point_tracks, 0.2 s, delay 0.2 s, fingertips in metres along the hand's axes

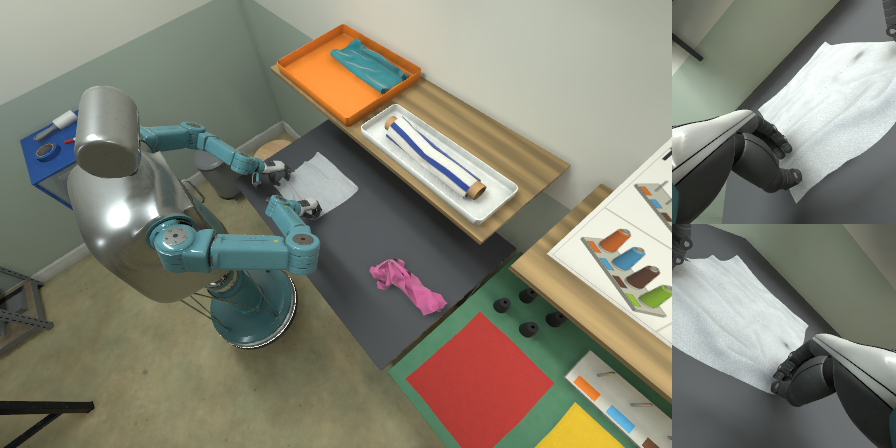R -96 -32 1264, 15 48 86, 79 -58 19, 0, tips 17 42 123, 22 55 125, 4 50 123. L -231 -188 1365, 16 47 87, -79 59 -17, 27, tips 15 -26 124, 21 -67 125, 4 -67 125. Base. Camera 1073, -13 -49 -86
0: (304.2, 198.6, 1.160)
1: (309.1, 216.5, 1.262)
2: (313.1, 213.7, 1.266)
3 thumb: (0.017, 0.042, 0.123)
4 index: (0.022, 0.055, 0.125)
5 middle: (0.004, 0.050, 0.123)
10: (272.4, 162.0, 1.261)
11: (277.2, 182.7, 1.361)
12: (286.1, 176.6, 1.369)
13 thumb: (0.015, -0.026, 0.124)
14 index: (0.021, -0.067, 0.125)
15 middle: (0.004, -0.067, 0.125)
base: (0.000, 0.000, 0.000)

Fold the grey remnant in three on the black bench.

0: (304.2, 198.7, 1.160)
1: (309.1, 216.6, 1.262)
2: (313.1, 213.7, 1.266)
3 thumb: (0.019, 0.069, 0.109)
4 index: (0.020, 0.036, 0.116)
5 middle: (0.004, 0.046, 0.120)
10: (271.7, 162.3, 1.261)
11: (276.6, 183.0, 1.361)
12: (285.4, 176.8, 1.369)
13 thumb: (0.015, -0.026, 0.125)
15 middle: (0.004, -0.068, 0.125)
